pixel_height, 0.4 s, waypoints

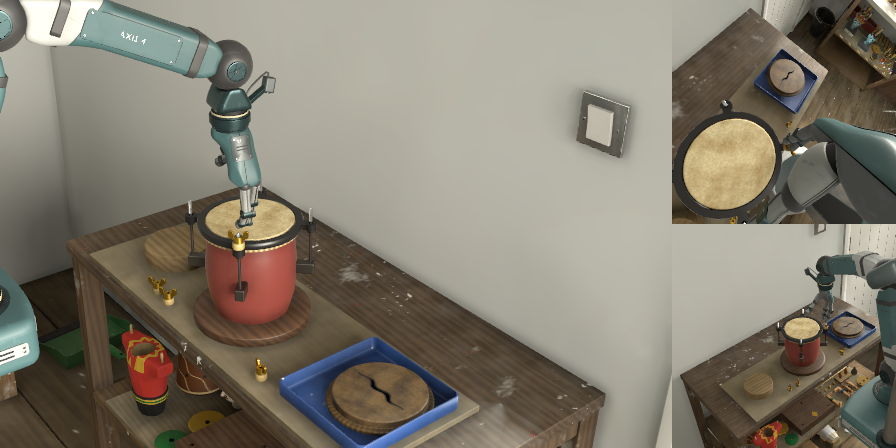R -160 730 1481, -30 80 52, 40 60 -69, 96, tips 15 -12 123, 24 106 124, 7 106 125. Base. Camera 1029, 1 47 88, 100 -2 0

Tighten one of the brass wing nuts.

R220196296500396500500t500500500i500500500m500500500 B500500500
